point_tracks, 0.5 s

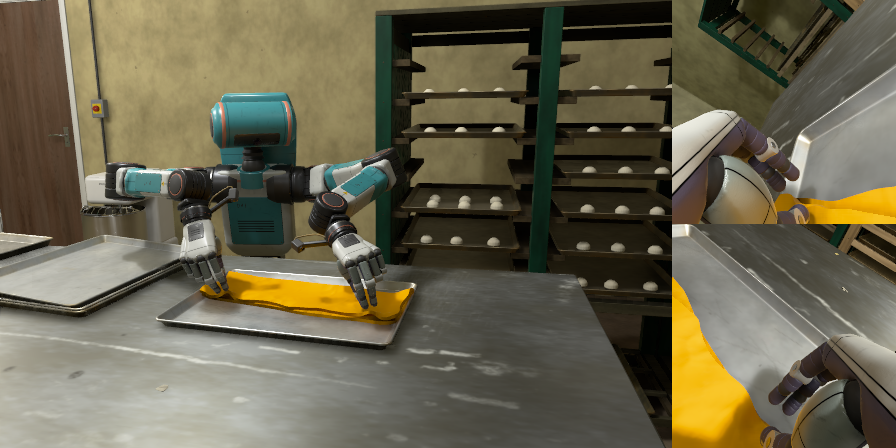R -241 123 1190, 28 89 35, 6 35 -93, 19, tips 15 31 122, 24 65 123, 6 65 123, -9 32 78, -18 32 70. L 57 145 1069, 34 94 -9, -20 16 97, 21, tips 16 -29 122, 24 -64 123, 6 -64 123, -9 -31 78, -18 -32 70. Camera 424, -2 -98 -22
0: (199.4, 230.7, 1.148)
1: (221.5, 277.3, 1.208)
2: (219.1, 285.5, 1.172)
3: (0.015, 0.031, 0.122)
4: (0.024, 0.065, 0.123)
5: (0.006, 0.065, 0.123)
6: (-0.009, 0.032, 0.078)
7: (-0.018, 0.032, 0.070)
10: (343.1, 240.2, 1.079)
11: (362.3, 300.1, 1.089)
12: (367.7, 299.4, 1.049)
13: (0.016, -0.029, 0.122)
14: (0.024, -0.064, 0.123)
15: (0.006, -0.064, 0.123)
16: (-0.009, -0.031, 0.078)
17: (-0.018, -0.032, 0.070)

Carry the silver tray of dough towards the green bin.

0: (198.2, 224.9, 1.142)
1: (220.5, 271.8, 1.203)
2: (217.9, 280.4, 1.165)
3: (0.015, 0.029, 0.122)
4: (0.024, 0.066, 0.123)
5: (0.006, 0.066, 0.123)
7: (-0.018, 0.032, 0.071)
10: (342.6, 234.2, 1.074)
11: (361.8, 294.5, 1.084)
12: (367.4, 293.5, 1.043)
13: (0.015, -0.029, 0.122)
14: (0.024, -0.066, 0.123)
15: (0.006, -0.066, 0.123)
16: (-0.009, -0.031, 0.077)
17: (-0.018, -0.033, 0.070)
